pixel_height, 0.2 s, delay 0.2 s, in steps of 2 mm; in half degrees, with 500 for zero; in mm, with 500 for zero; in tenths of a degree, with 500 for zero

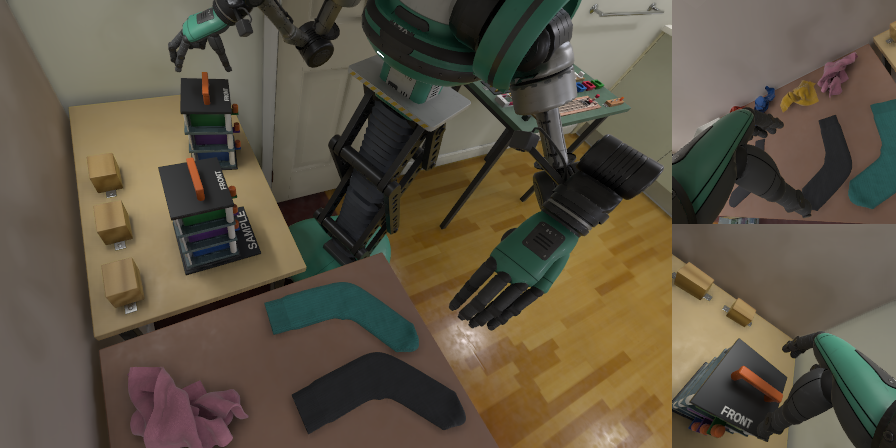R -234 511 801, -7 99 15, -97 -3 -25, 96, tips 15 -10 124, 24 104 125, 7 104 125, -10 40 66, -21 39 59. L 294 424 230, 0 100 0, 71 0 70, 96, tips 15 12 123, 21 -106 124, 4 -106 126, -13 -107 122, -28 -104 102. Base. Camera 1599, 15 80 58, 98 -18 0

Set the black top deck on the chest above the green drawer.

R196067553498499507500t500500500i500499500m500500500r500500499l500500499 L479281588t500500500m500500500 B500500500
